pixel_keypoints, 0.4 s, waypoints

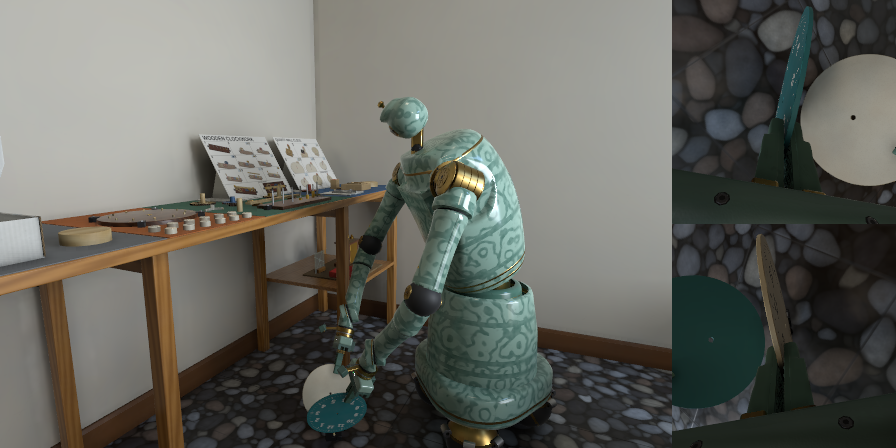R 1 531 1521, -24 93 -27, -18 23 96, 3. L 37 557 1345, -39 83 41, -20 -51 84, 3. Base. Camera 983, -2 -99 -17

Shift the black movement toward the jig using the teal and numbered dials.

R507667500499717503499716497 L526720501510754498510760504 B500500500
